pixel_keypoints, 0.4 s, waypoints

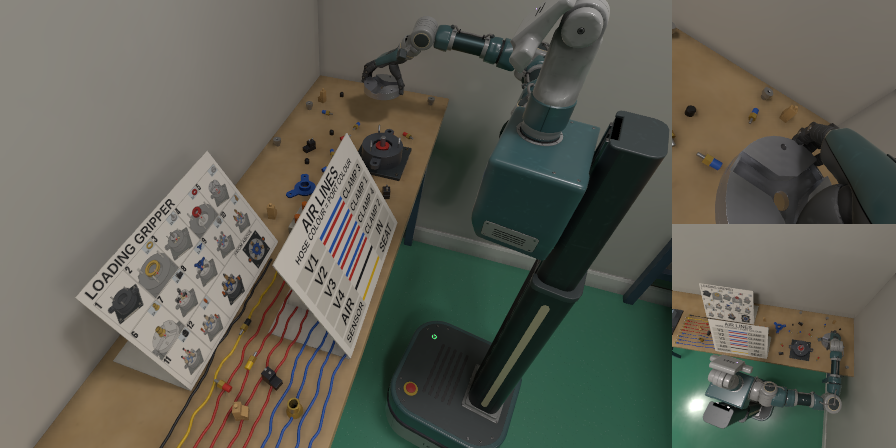R 157 -447 1431, 0 67 74, -85 -39 36, 96, tips 14 -13 121, 22 120 115, 5 120 116, -13 116 116, -28 113 96. Base. Camera 884, 0 -68 -73

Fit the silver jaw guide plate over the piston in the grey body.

R551261451566318462529311446t499538503i498480507m499489503r503492503l500501500
